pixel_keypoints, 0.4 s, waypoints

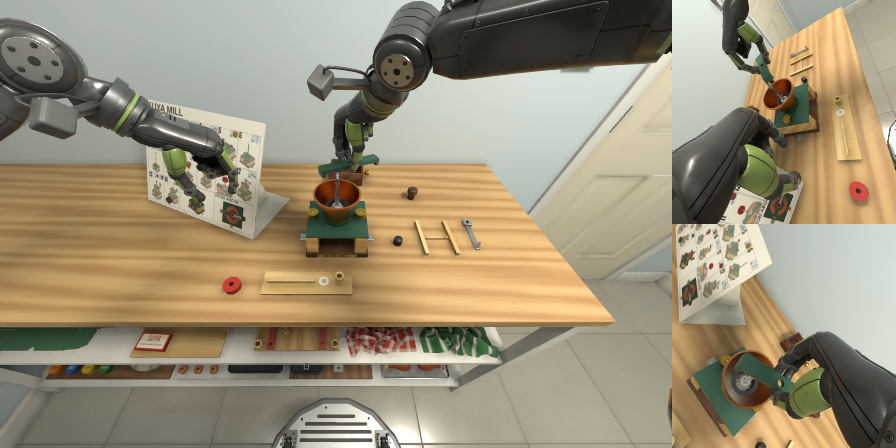R 27 -126 469, 1 69 72, -41 -66 64, 17, tips 15 30 124, 23 62 125, 6 62 125, -10 43 56, -22 42 50. L -211 -58 410, 0 70 72, -90 31 -30, 22, tips 15 -21 125, 15 -73 126, 7 -43 74, -10 -40 66, -21 -39 59. Base. Head 0 46. Camera 498, 0 -70 -72

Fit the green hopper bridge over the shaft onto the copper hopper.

R501290501501394509500386492t502519494i498489496m499491496r500500500l500500500 L347345500367454499392445499t500499500i500499500m500500500r500500500l501500499 B500500500 E504499
